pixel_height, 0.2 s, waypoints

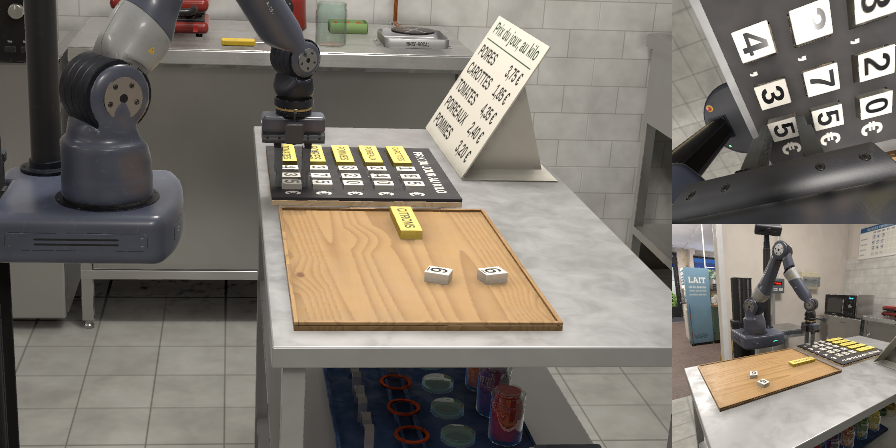R -58 562 1949, 0 100 0, 100 0 9, 35. Base. Camera 594, 1 31 95, 100 -4 0

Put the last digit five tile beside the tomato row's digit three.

R291178032500500500509 B500500501
